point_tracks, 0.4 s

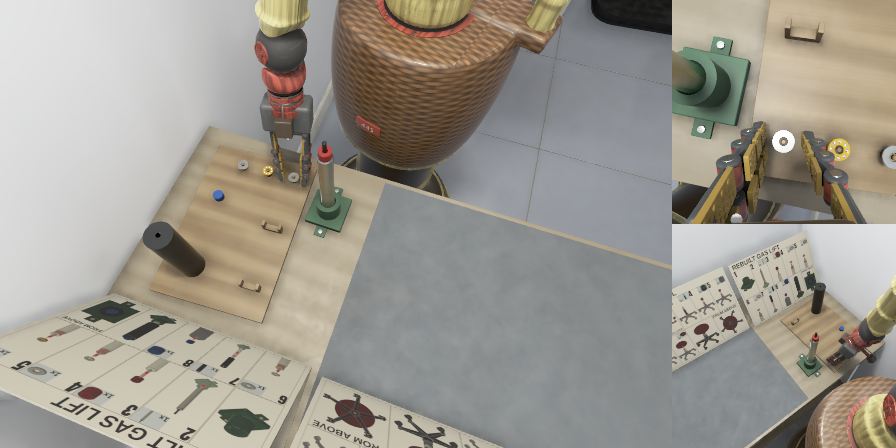R -94 -113 833, -2 63 78, -100 -9 5, 38. Camera 752, -1 -40 -92
0: (287.8, 125.5, 0.739)
1: (305.1, 172.2, 0.831)
2: (278.9, 170.1, 0.834)

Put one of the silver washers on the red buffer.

0: (287.7, 125.5, 0.740)
1: (296.5, 171.5, 0.833)
2: (287.4, 170.7, 0.833)
